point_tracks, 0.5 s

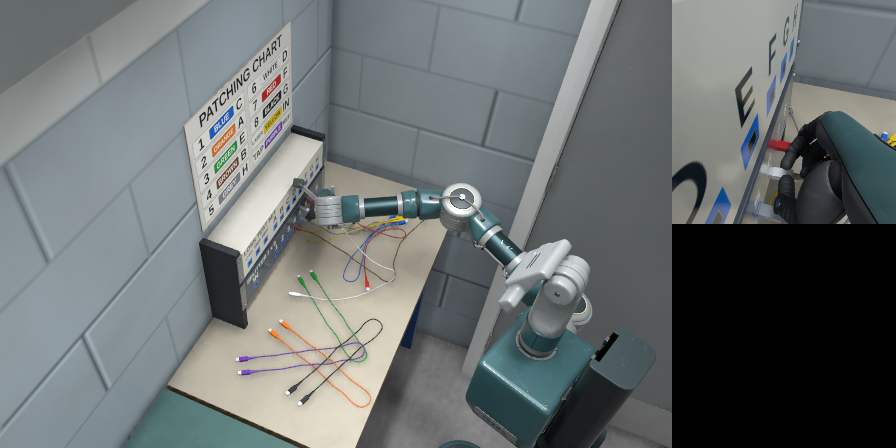R -72 -34 1744, -48 39 78, 48 -63 61, 0, tips 14 37 105, 18 57 109, 7 45 63, -10 43 56, -22 42 51. Base. Camera 1345, 4 -69 -72
0: (329.7, 192.9, 1.650)
1: (307.6, 213.2, 1.738)
2: (311.2, 208.8, 1.750)
3: (0.014, 0.037, 0.105)
4: (0.018, 0.057, 0.109)
5: (0.007, 0.045, 0.063)
6: (-0.010, 0.043, 0.056)
7: (-0.022, 0.042, 0.051)
base: (0.000, 0.000, 0.000)

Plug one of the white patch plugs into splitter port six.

0: (327.9, 193.6, 1.651)
1: (305.9, 213.9, 1.739)
2: (309.5, 209.5, 1.751)
3: (0.022, 0.058, 0.092)
4: (0.024, 0.035, 0.093)
6: (-0.010, 0.043, 0.055)
7: (-0.021, 0.041, 0.052)
